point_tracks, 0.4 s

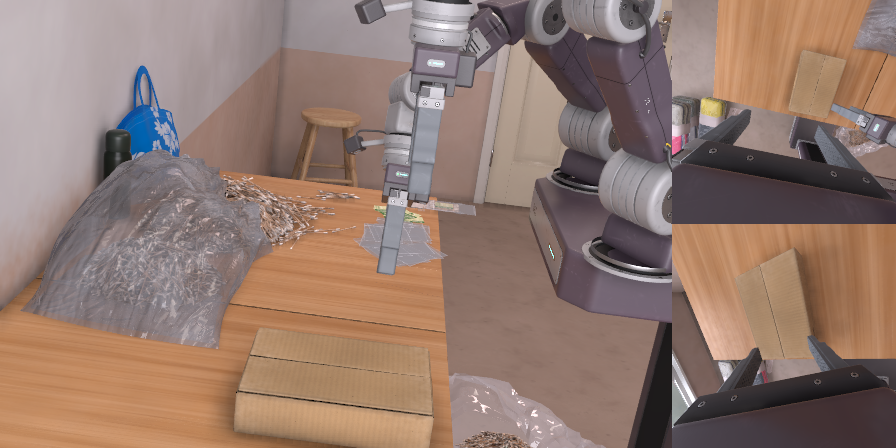R 74 62 1276, -17 98 -6, 4 7 100, 80. L 97 -65 1005, -10 93 34, 9 -33 94, 110. Camera 685, 10 -93 -34
0: (398.8, 184.7, 1.283)
1: (386.1, 264.4, 1.226)
2: (384.7, 265.6, 1.326)
10: (433.0, 62.8, 0.963)
11: (418.6, 151.9, 1.066)
12: (418.7, 182.8, 0.944)

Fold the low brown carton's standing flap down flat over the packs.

0: (398.9, 183.7, 1.283)
1: (386.6, 263.7, 1.226)
2: (385.3, 264.7, 1.326)
10: (433.0, 62.8, 0.963)
11: (418.4, 152.1, 1.065)
12: (418.5, 182.8, 0.943)
